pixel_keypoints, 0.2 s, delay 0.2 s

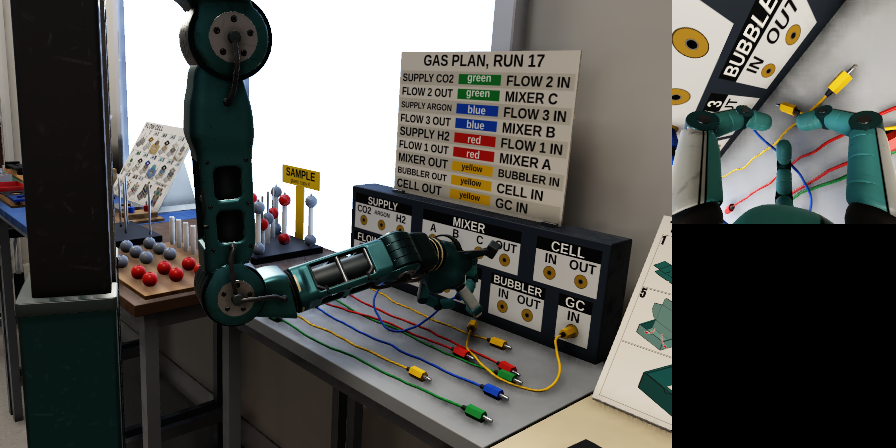R 236 145 1183, 46 64 61, -50 76 -42, 32, tips 0 -24 137, 21 12 136, -21 12 137. Base. Camera 456, 3 -97 -22

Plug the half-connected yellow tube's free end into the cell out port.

R607573493638615493623653492t500499500i499500500m500500500 B500500500
